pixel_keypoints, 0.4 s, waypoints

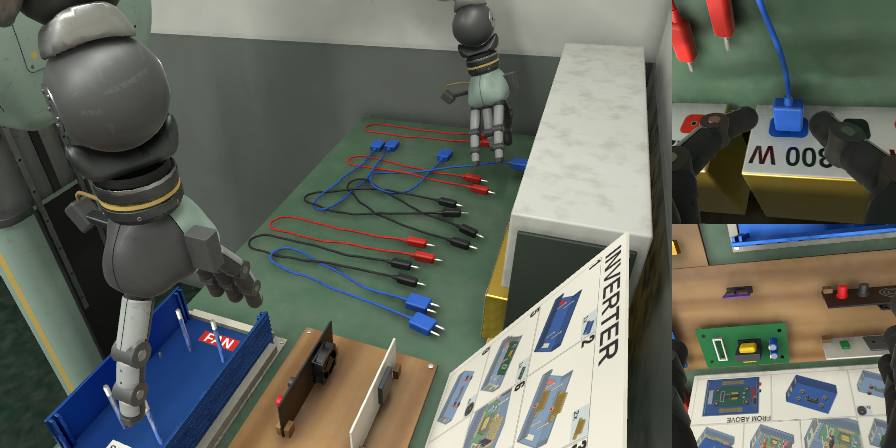R -133 105 484, 7 82 57, 42 -54 73, 126, tips 0 -75 145, 23 74 147, 0 74 147, -23 74 147. L 331 -161 1063, 34 88 33, 53 -47 71, 33, tips 0 26 144, 23 -90 139, 0 -25 146, -23 -90 139. Base. Camera 567, -7 -82 -57

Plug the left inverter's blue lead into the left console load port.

R320511500 L629293504645365522649382511t500501501i500488490m500499500r500488490 B500500500
